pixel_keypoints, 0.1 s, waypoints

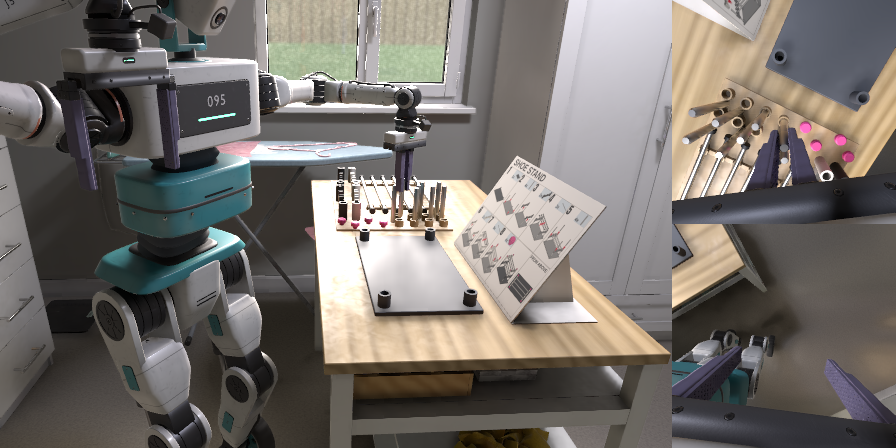R -295 -79 702, -2 93 36, -54 30 -79, 128. L 198 -111 1441, -1 93 36, -79 21 -57, 14. Base. Camera 553, 2 -93 -36

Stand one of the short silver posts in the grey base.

R285291500 L573372471568434475573432470 B500500500
